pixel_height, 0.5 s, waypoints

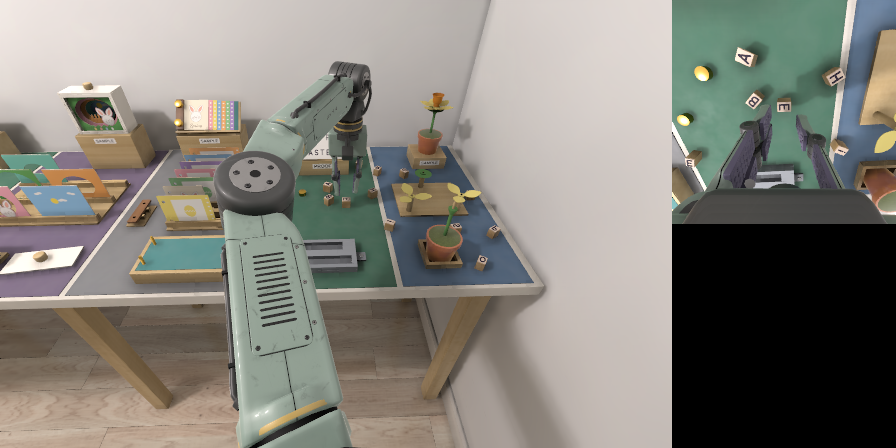R 26 442 654, 0 100 -1, 100 0 -4, 32. Base. Camera 514, 0 66 75, 100 0 0

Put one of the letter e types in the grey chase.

R346187061501497500500 B500500500
